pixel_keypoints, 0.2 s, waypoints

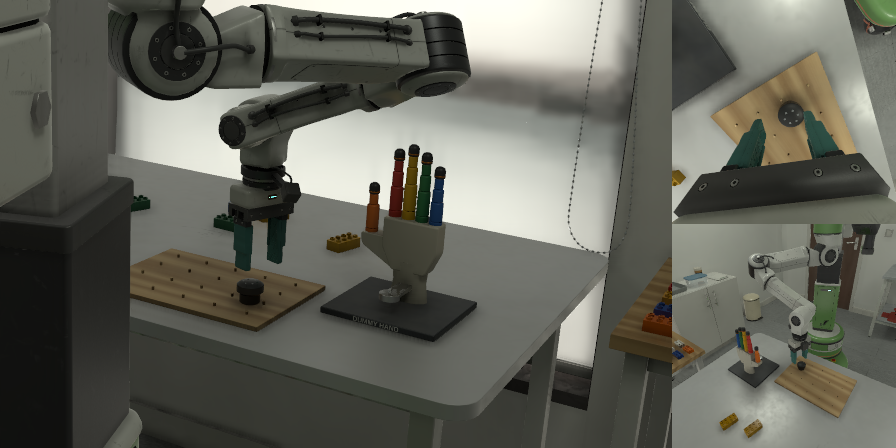R -123 54 1728, -6 96 29, -73 15 -67, 55. Base. Camera 651, 6 -95 -29

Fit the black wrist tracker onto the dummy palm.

R419456501433558501397570501 B500500500
